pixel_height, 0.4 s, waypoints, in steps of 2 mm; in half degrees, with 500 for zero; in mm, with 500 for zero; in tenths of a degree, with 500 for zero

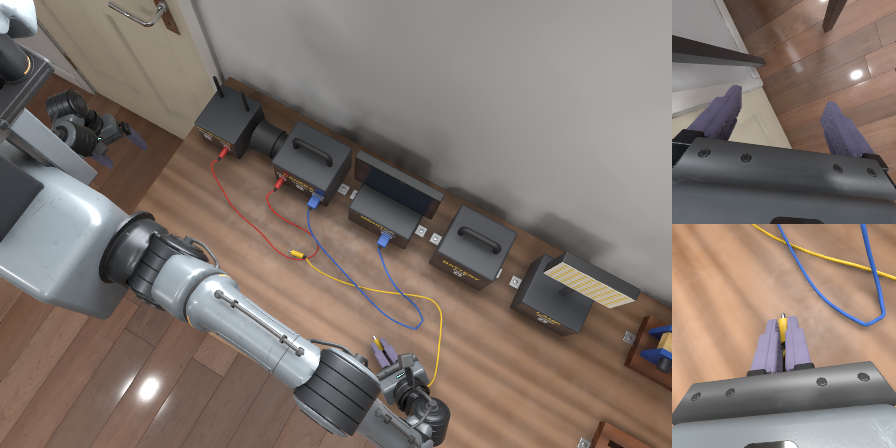R 87 1211 83, -36 64 68, 88 0 47, 11. L -561 1333 590, 30 94 -13, -89 23 -40, 94. Base. Camera 2110, -1 96 28, 100 1 0

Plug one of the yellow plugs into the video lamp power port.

R385345469500503500489 L124152388
